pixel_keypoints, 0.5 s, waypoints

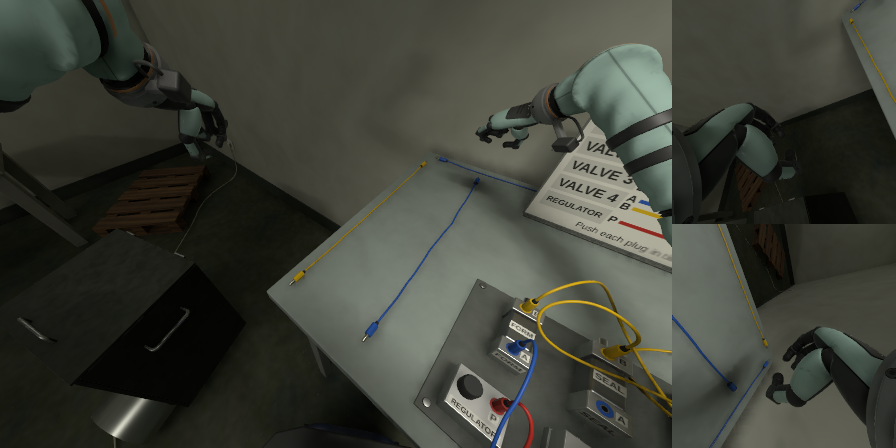R 369 -183 514, 36 31 88, -76 -45 47, 12, tips 14 22 91, 15 57 92, 5 37 62. L -195 -114 359, -3 69 73, -15 72 -68, 12, tips 14 -22 91, 15 -57 92, 6 -37 62. Base. Head 9 33. Camera 425, -3 -69 -72

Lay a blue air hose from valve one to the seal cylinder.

R650397795650421746641416734t500500500m500500500 L343258498372402494384385503t499501500i500500500m500501499 B500500500
